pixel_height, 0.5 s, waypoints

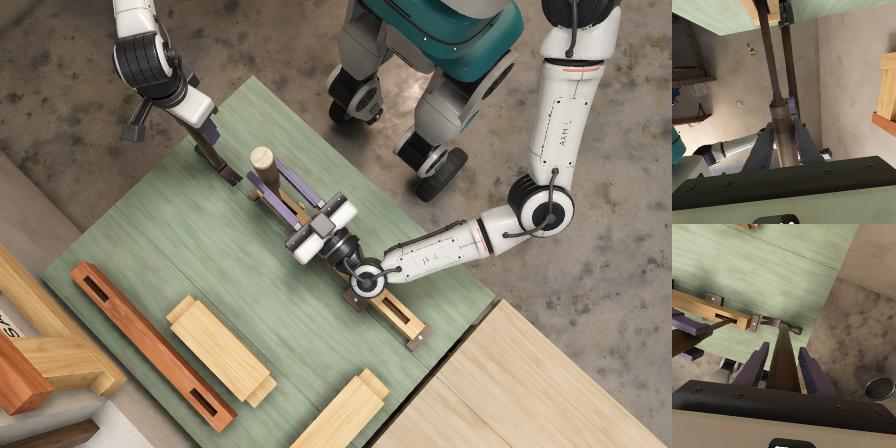R -240 938 375, 4 100 4, -84 1 54, 54. L -121 925 293, -70 -13 70, -71 -1 -71, 34. Base. Camera 1144, 0 98 21, 100 0 0

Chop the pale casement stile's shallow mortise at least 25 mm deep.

R194132205498521503500 L263170213499500498490 B500500500
